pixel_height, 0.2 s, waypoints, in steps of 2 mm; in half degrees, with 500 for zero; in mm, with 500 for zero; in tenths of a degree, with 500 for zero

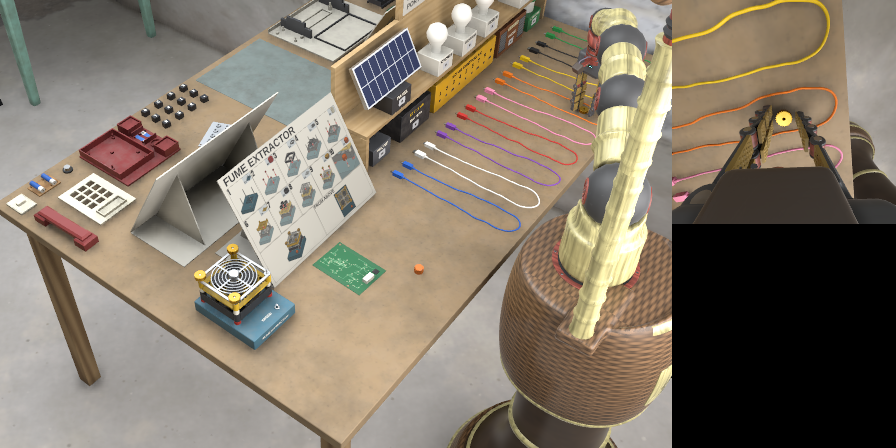R 730 1499 2012, 0 100 0, 65 0 -76, 38. Base. Camera 2323, 0 70 71, 100 0 0

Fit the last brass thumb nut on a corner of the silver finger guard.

R584105412501500500473 B500500500
